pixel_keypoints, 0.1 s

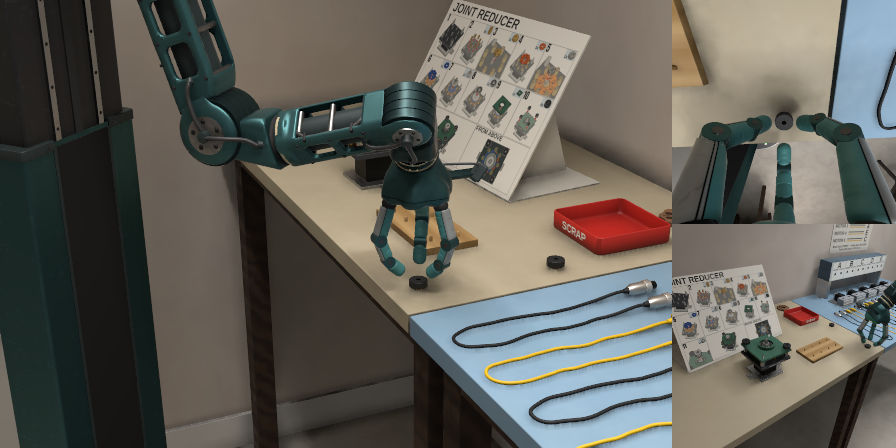R 111 53 1417, 3 93 37, -21 37 -90, 35, tips 0 -26 152, 22 13 153, -22 13 152. Base. Camera 1477, -3 -93 -38

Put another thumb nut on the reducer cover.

R580447503583556504578582502t500500500i500500500m500500499 B500500500
